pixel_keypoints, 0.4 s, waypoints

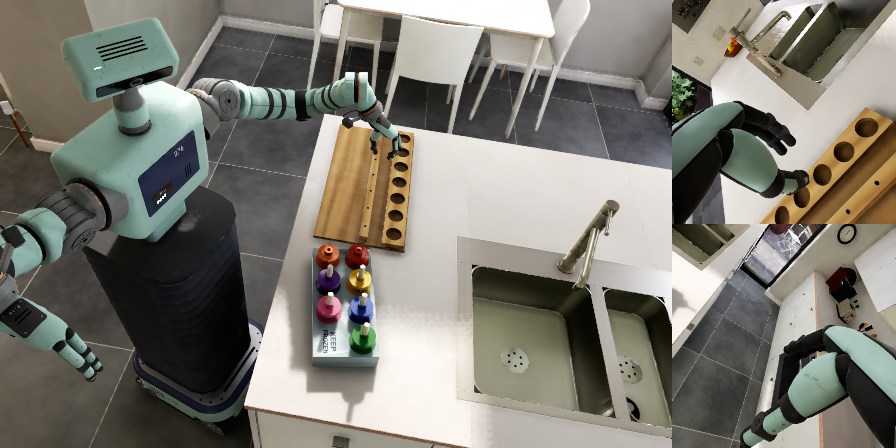R -366 174 672, -7 63 77, 89 39 -24, 81, tips 13 -10 103, 18 89 104, 3 90 105. L 128 -195 1358, -7 64 77, -96 -24 11, 27, tips 12 -20 104, 20 -59 105, 5 -59 105. Base. Camera 1160, 8 -63 -77

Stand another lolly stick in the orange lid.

R195624500 L553292575538342569557346572t500500500i500500500 B500500500
